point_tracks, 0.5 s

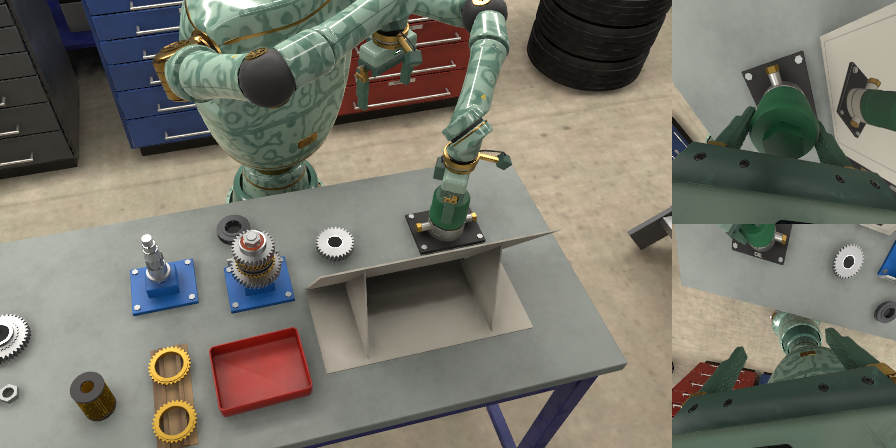R 98 -271 1288, -1 63 78, -75 51 -42, 110. L 242 -44 1343, -1 62 78, -29 75 -60, 77. Base. Camera 1105, 1 -63 -78
0: (387.9, 38.8, 1.194)
1: (405.9, 76.0, 1.315)
2: (360.0, 103.2, 1.260)
10: (458.5, 162.6, 1.249)
11: (445.3, 219.3, 1.314)
12: (453.5, 185.6, 1.372)
base: (0.000, 0.000, 0.000)

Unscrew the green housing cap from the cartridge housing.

0: (388.0, 38.5, 1.195)
1: (406.0, 75.7, 1.315)
2: (360.1, 102.9, 1.261)
10: (460.0, 160.5, 1.245)
11: (464.8, 213.4, 1.317)
12: (436.5, 187.7, 1.361)
